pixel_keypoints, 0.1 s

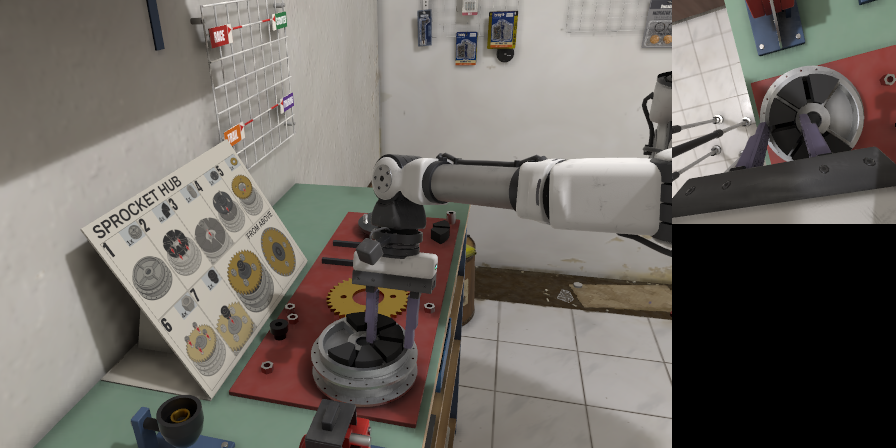R 77 159 779, -6 99 12, -95 -9 29, 43. Base. Camera 558, -5 -91 -42

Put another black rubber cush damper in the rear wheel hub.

R559539499577668498530658500
